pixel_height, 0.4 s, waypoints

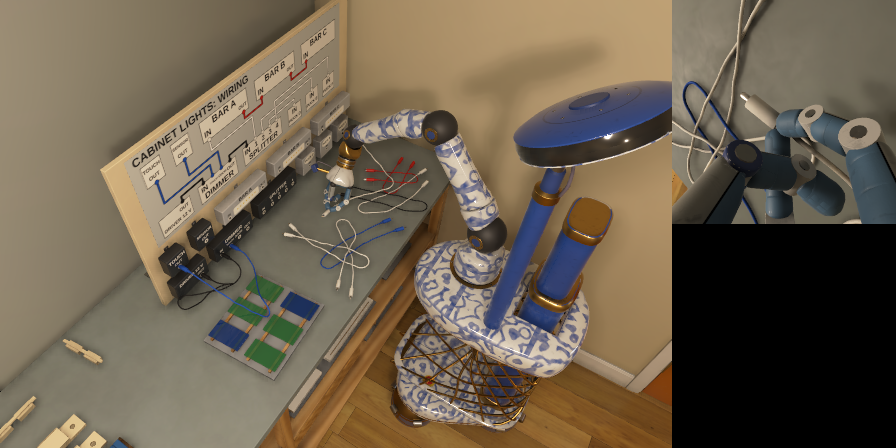R -24 1299 1193, -31 83 -46, 48 56 67, 13, tips 0 28 101, 8 -1 142, -7 -1 142. Base. Camera 1360, 0 76 65, 100 0 0

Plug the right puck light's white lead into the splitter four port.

R327198091507543485503t500500500i484499490m516498490 B500500500
